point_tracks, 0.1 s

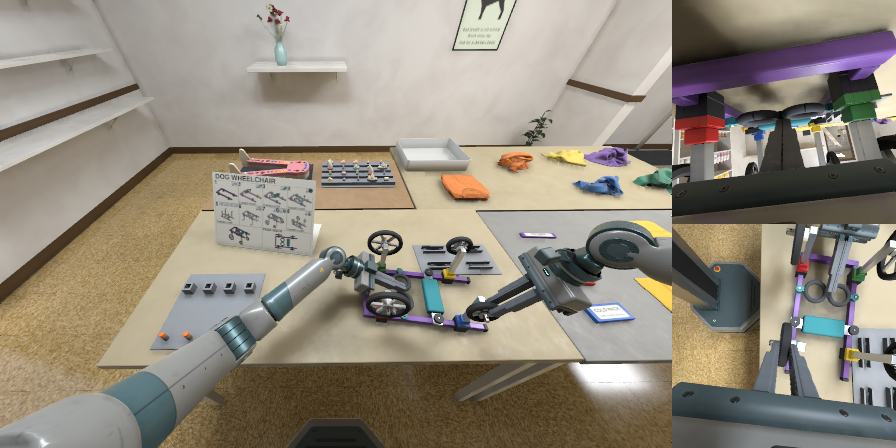R 392 205 553, -34 66 67, 13 -67 73, 16. L 217 212 750, 88 41 24, 12 -68 72, 0. Base. Head 0 43. Camera 709, 0 -73 -68
0: (540.1, 282.5, 0.473)
1: (496.7, 313.0, 0.540)
2: (491.0, 299.1, 0.567)
10: (369.4, 273.5, 0.721)
11: (399.5, 283.7, 0.757)
12: (400.0, 289.0, 0.742)
base: (0.000, 0.000, 0.000)
head: (-0.002, 0.747)

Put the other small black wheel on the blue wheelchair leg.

0: (539.8, 282.2, 0.474)
1: (495.2, 309.5, 0.547)
2: (492.0, 301.7, 0.562)
10: (369.4, 274.4, 0.723)
11: (399.0, 284.1, 0.762)
12: (399.7, 290.7, 0.744)
